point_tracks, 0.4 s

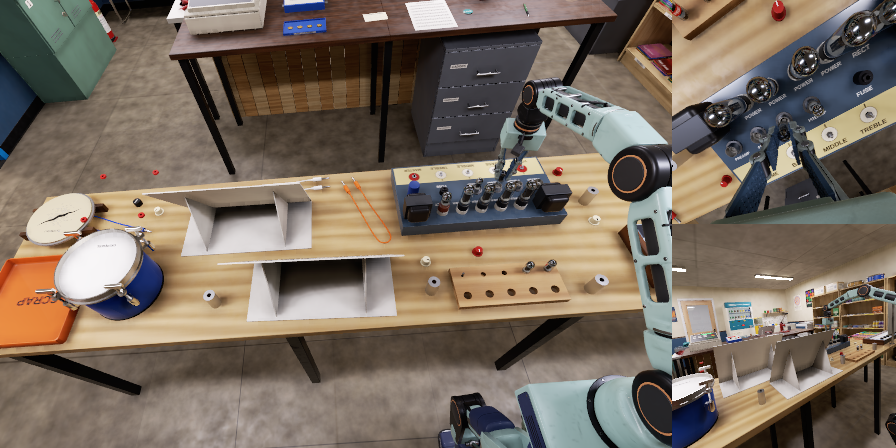R 513 -156 1065, 7 56 83, -98 -13 18, 19. Base. Camera 945, -6 -57 -82
0: (516.9, 142.4, 0.966)
1: (509.5, 172.5, 1.062)
2: (496.1, 171.2, 1.069)
base: (0.000, 0.000, 0.000)

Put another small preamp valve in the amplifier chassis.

0: (515.5, 144.7, 0.973)
1: (506.8, 174.3, 1.069)
2: (496.5, 173.3, 1.074)
